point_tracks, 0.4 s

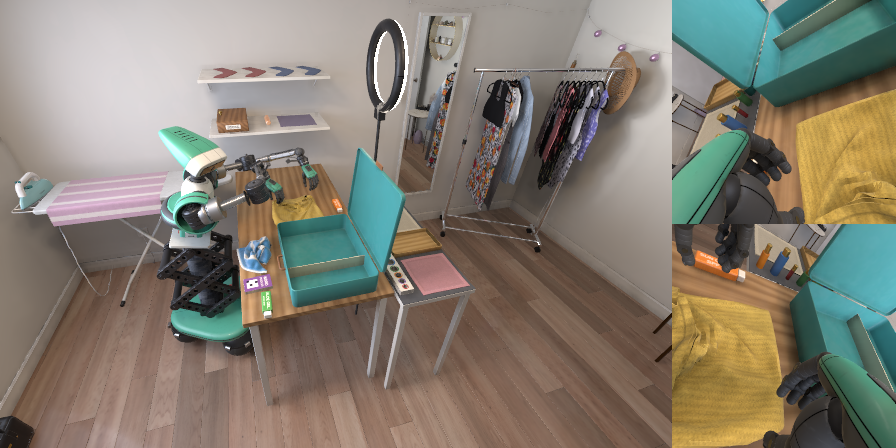R -354 -147 1846, -11 79 60, 96 25 -16, 38, tips 15 20 125, 21 73 125, 4 73 126, -12 74 121, -28 76 109. L -175 -234 1975, -5 80 60, -67 -48 57, 38, tips 15 -20 124, 21 -73 125, 4 -73 126, -13 -73 122, -27 -75 109. Base. Camera 1895, 2 -82 -58
0: (274.8, 180.3, 1.774)
1: (270.4, 196.9, 1.851)
2: (279.5, 199.3, 1.841)
3: (0.015, 0.020, 0.125)
4: (0.021, 0.073, 0.125)
5: (0.004, 0.073, 0.126)
6: (-0.012, 0.074, 0.121)
7: (-0.028, 0.076, 0.109)
10: (307.3, 168.8, 1.903)
11: (304.6, 184.1, 1.991)
12: (310.2, 187.8, 1.958)
13: (0.015, -0.020, 0.124)
14: (0.021, -0.073, 0.125)
15: (0.004, -0.073, 0.126)
16: (-0.013, -0.073, 0.122)
17: (-0.027, -0.075, 0.109)
base: (0.000, 0.000, 0.000)

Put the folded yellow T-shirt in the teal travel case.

0: (274.8, 180.2, 1.775)
1: (270.4, 196.8, 1.851)
2: (279.5, 199.2, 1.842)
3: (0.015, 0.020, 0.124)
4: (0.020, 0.074, 0.125)
5: (0.003, 0.074, 0.125)
10: (307.2, 168.7, 1.903)
11: (304.5, 184.0, 1.991)
12: (310.1, 187.7, 1.959)
14: (0.021, -0.074, 0.125)
16: (-0.012, -0.073, 0.122)
17: (-0.027, -0.075, 0.110)
base: (0.001, 0.002, -0.077)
